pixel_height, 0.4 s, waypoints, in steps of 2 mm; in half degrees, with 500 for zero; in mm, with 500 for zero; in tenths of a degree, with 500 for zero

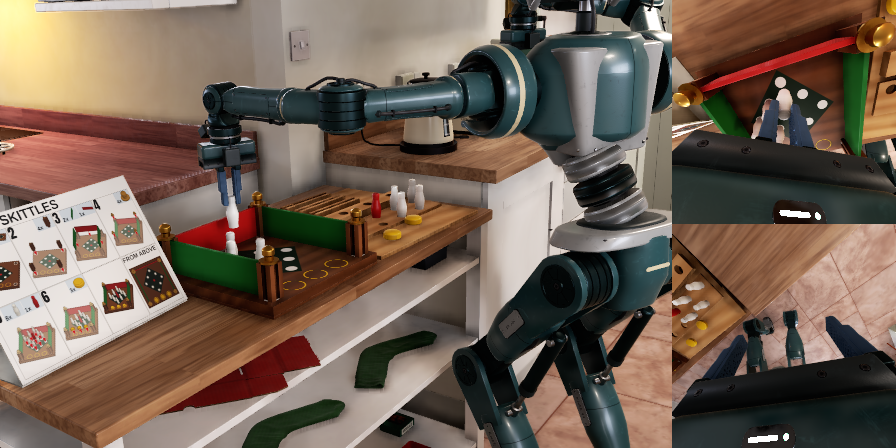R 462 246 1967, 0 100 0, 89 0 46, 110. L -237 417 1541, 1 100 0, 92 -1 40, 16. Base. Camera 1295, -1 30 95, 100 4 0

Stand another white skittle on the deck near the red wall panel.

R521077524 L227204433500500501494
